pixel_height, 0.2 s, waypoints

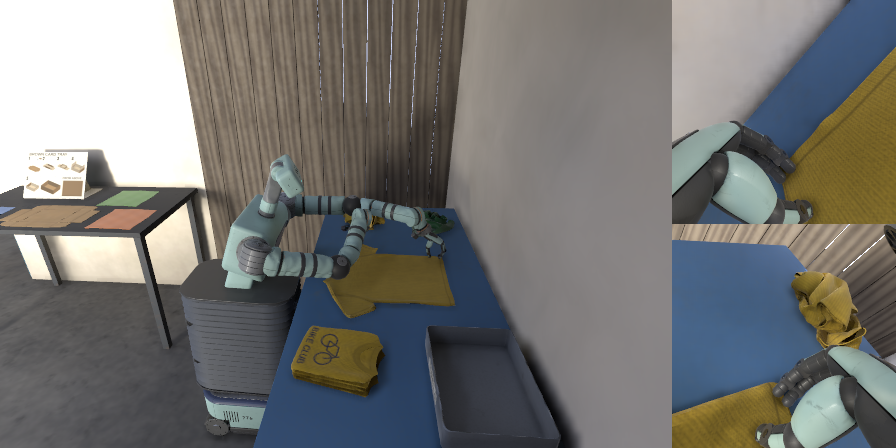R 92 833 1575, 0 100 0, 12 0 99, 27, tips 12 20 104, 18 60 105, 4 60 105. L 409 833 1454, 0 100 0, -99 0 12, 27, tips 12 -19 104, 18 -59 105, 3 -60 105. Base. Camera 848, -1 42 91, 100 2 0

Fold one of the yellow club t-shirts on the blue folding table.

R359243014500500500501t500500500i500500500 L434255013500500500501t500500500i500500500m500500500 B500500500
